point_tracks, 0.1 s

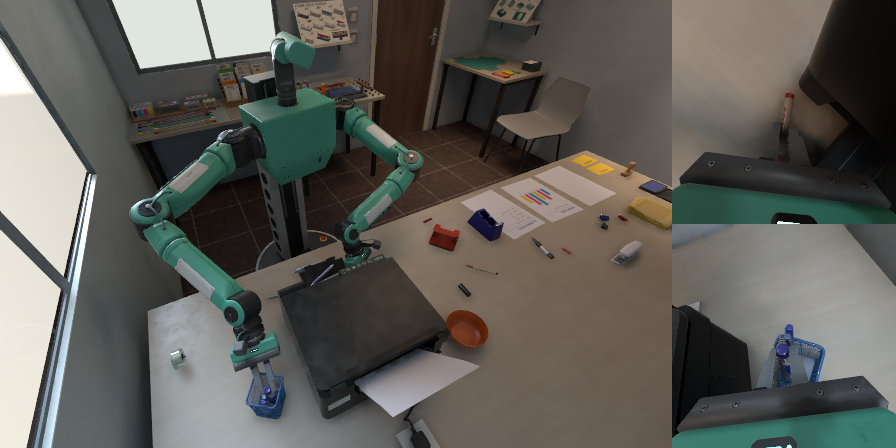R -170 405 764, 29 96 3, -94 29 -20, 15. L 115 197 1146, 38 81 44, -50 58 -64, 13. Base. Camera 927, -2 -75 -67
0: (252.1, 340.8, 0.760)
1: (273.5, 383.8, 0.767)
2: (259.4, 389.5, 0.760)
10: (354.7, 251.0, 1.093)
11: (364.1, 278.9, 1.136)
12: (367.9, 272.8, 1.157)
base: (0.000, 0.000, 0.000)

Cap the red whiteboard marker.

0: (252.3, 340.6, 0.761)
1: (275.8, 382.7, 0.769)
2: (257.5, 390.1, 0.759)
10: (356.5, 247.9, 1.097)
11: (366.1, 275.3, 1.142)
12: (369.2, 270.4, 1.159)
